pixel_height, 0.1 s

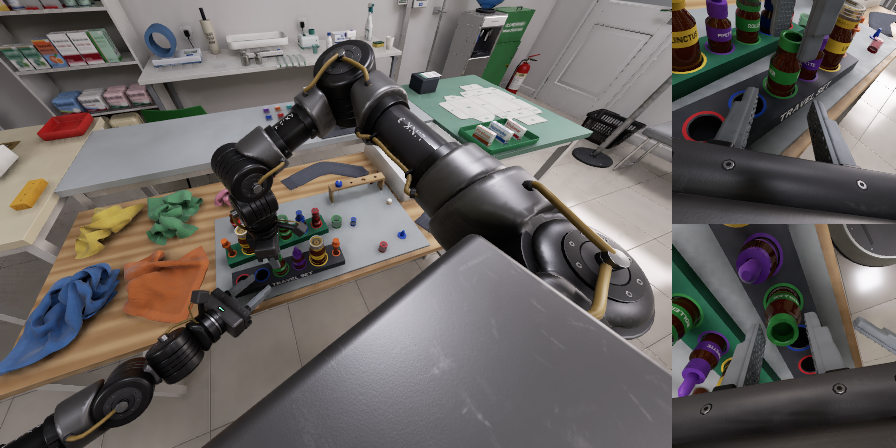R -163 530 314, 0 100 0, 16 0 -99, 39. L -204 558 246, 50 31 81, 85 0 -52, 48. Base. Head -36 51. Camera 635, 0 78 63, 100 0 0

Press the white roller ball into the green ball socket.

R275256106500500500500 L257284077 B500500500
